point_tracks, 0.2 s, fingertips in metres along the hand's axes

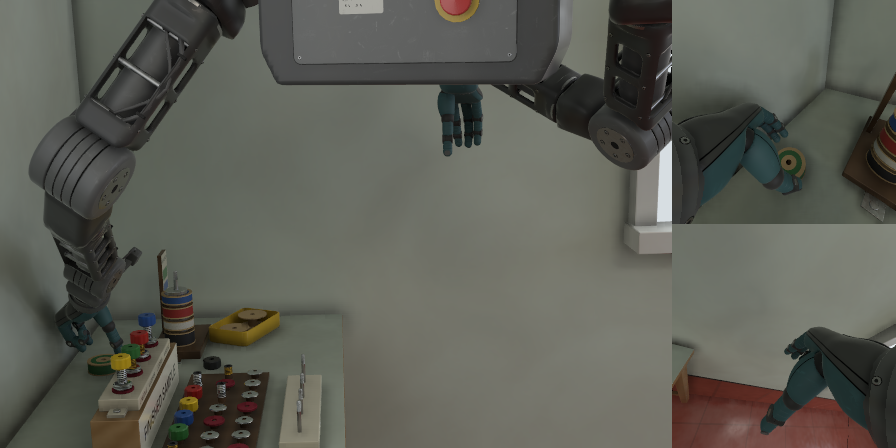R 207 -138 1640, 3 98 22, 33 -21 92, 96, tips 15 -12 123, 21 106 124, 4 106 125, -13 107 122. L -408 210 1634, 25 81 53, 85 8 -52, 66, tips 15 -6 125, 24 -87 126, 6 -87 126, -10 -40 66. Base. Camera 591, -3 -98 -21
0: (454.0, 73.9, 1.614)
1: (446.8, 148.3, 1.587)
2: (461.1, 139.2, 1.693)
3 thumb: (0.015, -0.012, 0.123)
4 index: (0.021, 0.106, 0.124)
5 middle: (0.004, 0.106, 0.125)
6 ring: (-0.013, 0.107, 0.122)
10: (72.0, 291.0, 1.570)
11: (117.5, 348.2, 1.612)
12: (82.0, 340.8, 1.656)
13 thumb: (0.015, -0.006, 0.125)
14 index: (0.024, -0.087, 0.126)
15 middle: (0.006, -0.087, 0.126)
16 ring: (-0.010, -0.040, 0.066)
base: (0.000, 0.000, 0.000)

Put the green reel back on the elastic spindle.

0: (454.1, 73.9, 1.614)
1: (446.9, 148.2, 1.587)
2: (461.1, 139.2, 1.693)
10: (73.1, 301.8, 1.576)
11: (118.6, 358.7, 1.616)
12: (83.3, 350.9, 1.662)
15 middle: (0.006, -0.088, 0.126)
16 ring: (-0.010, -0.040, 0.065)
